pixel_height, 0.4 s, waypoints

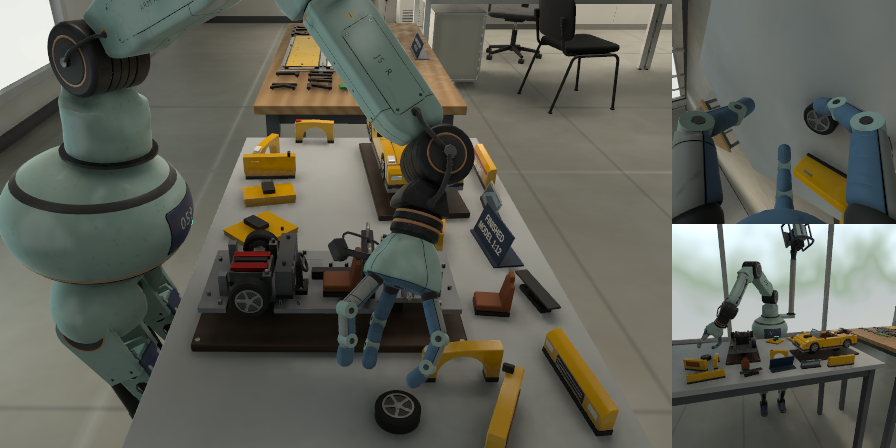R 47 461 491, -30 75 -59, 77 55 33, 75, tips 0 -45 147, 39 23 147, -39 23 147. Base. Camera 550, 0 49 87, 100 0 0

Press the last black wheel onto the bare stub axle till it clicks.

R394382065507459540501t500500500i500500500m500500500 B500500500
